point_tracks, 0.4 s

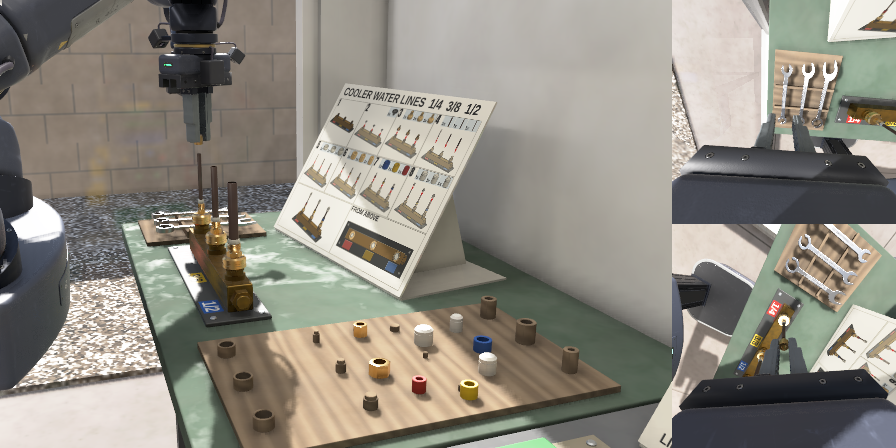R -215 -141 1114, -1 97 25, 56 -21 80, 12. L -265 -166 1327, -1 97 25, 35 24 -91, 24. Base. Camera 1131, 1 -97 -26
0: (194.3, 53.9, 1.084)
1: (190.2, 133.8, 1.101)
2: (204.9, 131.7, 1.127)
10: (190.1, 68.1, 1.297)
11: (194.6, 135.4, 1.308)
12: (190.7, 132.5, 1.347)
base: (0.000, 0.000, 0.000)

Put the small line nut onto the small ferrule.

0: (194.8, 68.4, 1.089)
1: (191.5, 147.6, 1.108)
2: (204.5, 145.4, 1.131)
10: (190.2, 68.2, 1.297)
11: (194.6, 135.5, 1.308)
12: (190.8, 132.5, 1.347)
